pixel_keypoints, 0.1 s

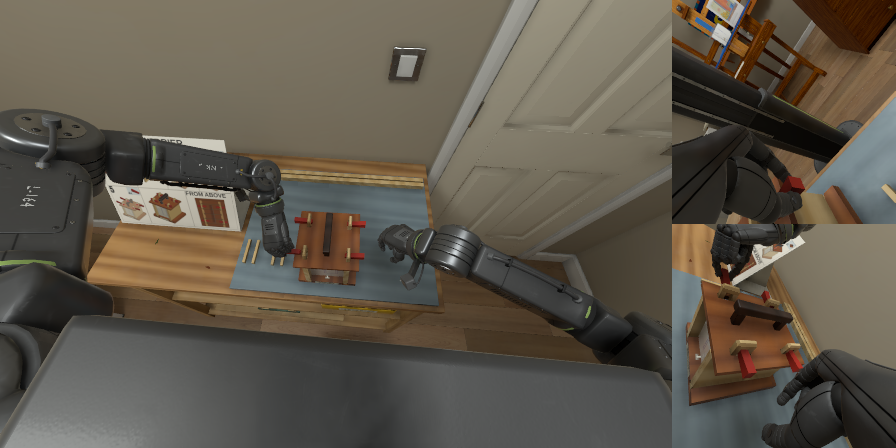R 126 71 591, 0 50 86, -58 -71 41, 12, tips 12 22 105, 13 57 106, 5 36 62, -9 34 55, -18 33 50. L -133 66 632, 26 49 83, 4 -87 50, 1, tips 12 -30 105, 13 -50 105, 5 -37 57, -8 -35 50, -18 -34 46. Base. Head 5 60. Camera 740, 0 -50 -87

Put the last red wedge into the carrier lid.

R562506500556552497545533502t500500500i500500500m500500500r500500500l499500500 L427503502450533496450540502t501494498i501506498m500500500r500500500l500500500
